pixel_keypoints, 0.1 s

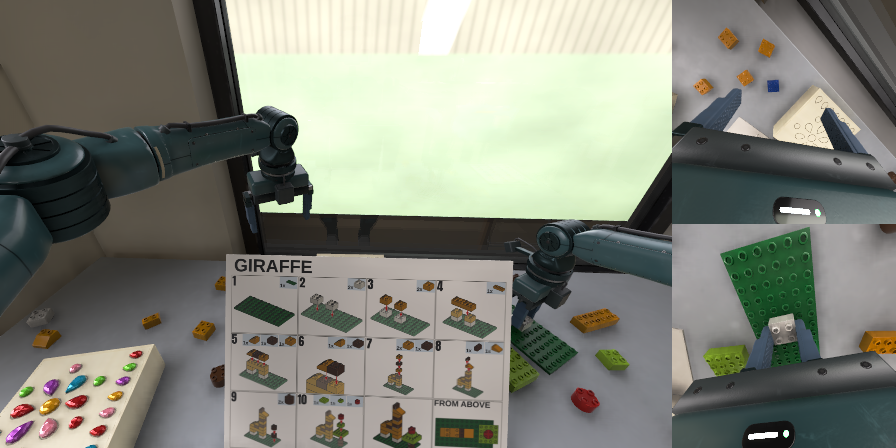R 405 203 592, 1 85 52, 89 -25 39, 30. L -123 -10 606, -9 74 67, 89 -24 39, 110. Base. Camera 1255, 0 -86 -52

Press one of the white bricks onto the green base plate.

R704579506680644515686638495 L442423500471482500415502500 B500500500
